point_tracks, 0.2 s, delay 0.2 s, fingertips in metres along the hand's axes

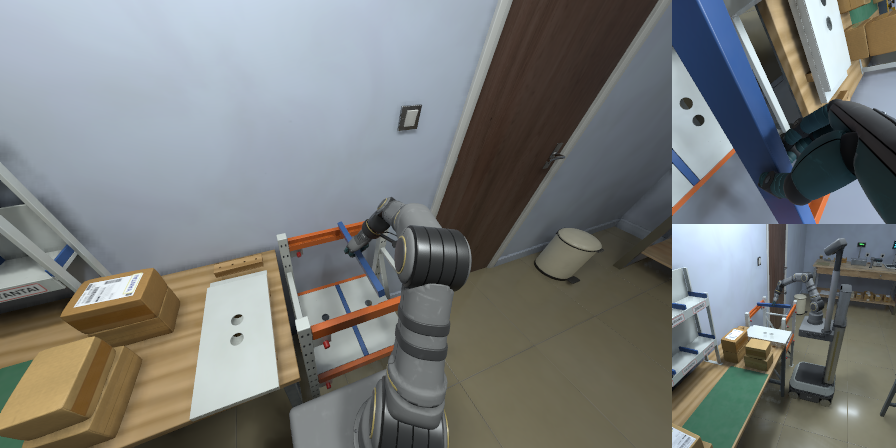R 72 98 775, 6 45 89, -92 37 -13, 15, tips 13 24 104, 18 52 105, 3 52 106. Base. Camera 711, 0 -78 -63
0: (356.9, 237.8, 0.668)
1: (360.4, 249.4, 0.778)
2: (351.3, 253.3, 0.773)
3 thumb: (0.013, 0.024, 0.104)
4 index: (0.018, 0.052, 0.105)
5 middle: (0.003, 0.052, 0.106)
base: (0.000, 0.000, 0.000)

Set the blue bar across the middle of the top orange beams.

0: (356.2, 243.5, 0.677)
1: (357.3, 254.1, 0.786)
2: (352.1, 256.4, 0.784)
3 thumb: (0.014, 0.042, 0.098)
4 index: (0.017, 0.041, 0.101)
5 middle: (0.004, 0.046, 0.103)
